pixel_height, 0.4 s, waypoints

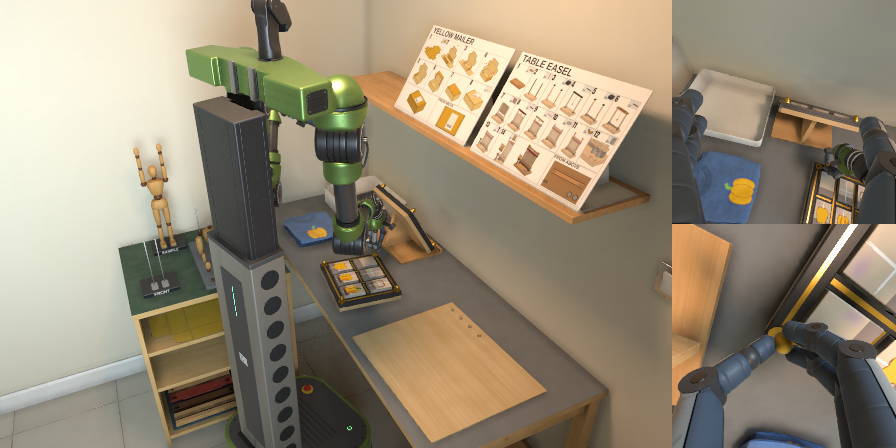R 120 1179 1853, 0 100 -1, -59 -1 -81, 5, tips 0 -15 145, 12 7 146, -12 8 146. L -54 752 2037, 74 55 38, 52 -11 -85, 126, tips 0 75 145, 12 -74 147, -12 -74 147. Base. Camera 1268, -2 50 87, 100 3 0

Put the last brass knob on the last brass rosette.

R374243086501497500495t500506498i500493497m500494498 L328126516500500500500 B500500500
